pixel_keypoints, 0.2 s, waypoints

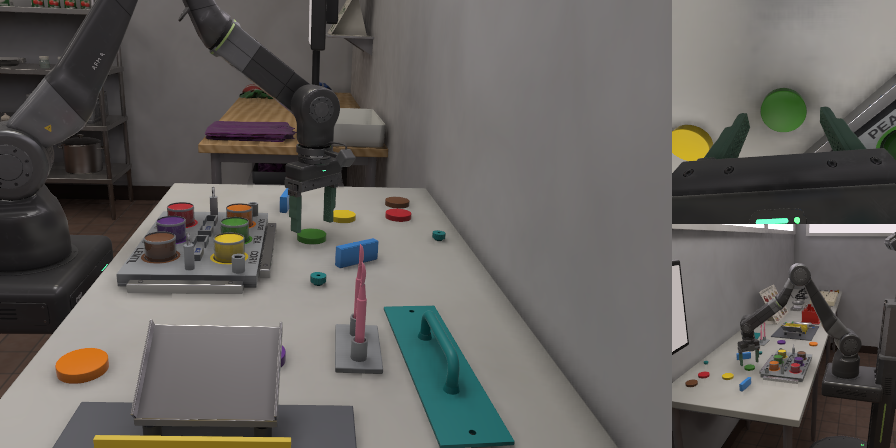R -46 -6 1126, -4 94 33, -67 22 -71, 82. Base. Camera 1268, 4 -94 -33

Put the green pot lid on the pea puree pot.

R477409501493488501458505501
